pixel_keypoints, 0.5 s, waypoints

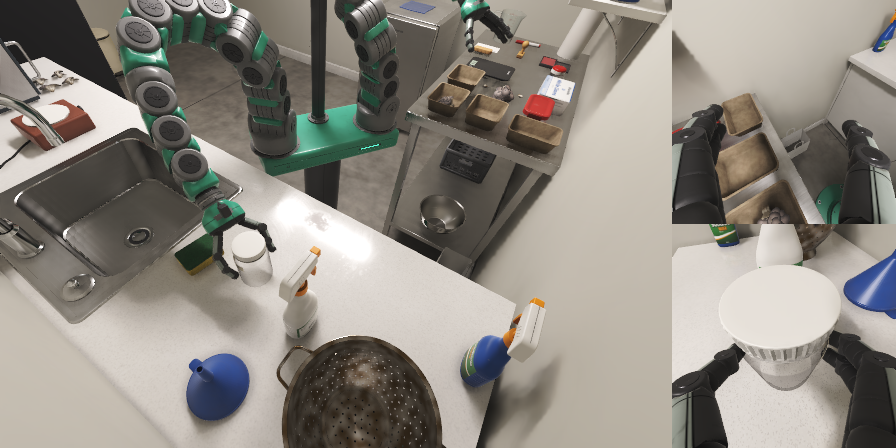R -193 81 693, 54 83 10, -72 52 -46, 85, tips 0 -52 145, 12 50 147, -12 50 147. L 491 -585 972, 40 91 -3, -89 39 -24, 126, tips 0 75 145, 12 -74 147, -12 -74 147. Camera 659, 5 -63 -78

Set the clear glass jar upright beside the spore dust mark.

R385486500431535494400567507t500509500i500490500m500490500 L635178500
